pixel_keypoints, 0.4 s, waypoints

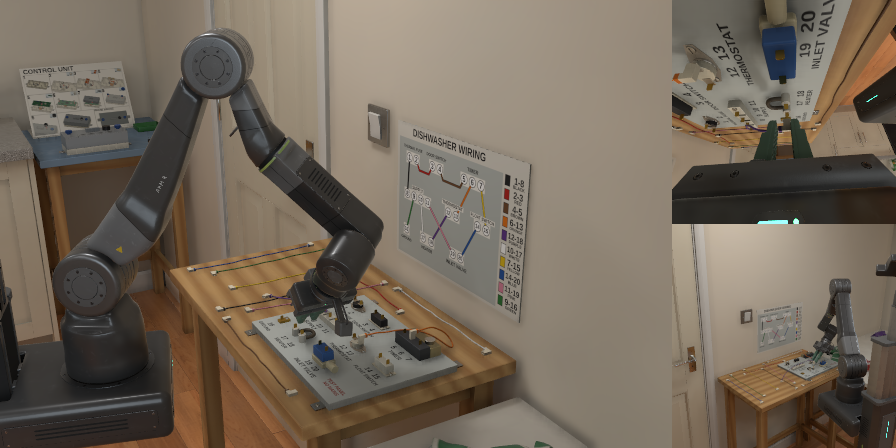R -54 169 1447, -30 49 82, -89 17 -43, 17. Base. Camera 723, -1 -94 -34

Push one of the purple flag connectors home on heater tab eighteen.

R489599502475636500466640505 B500500500
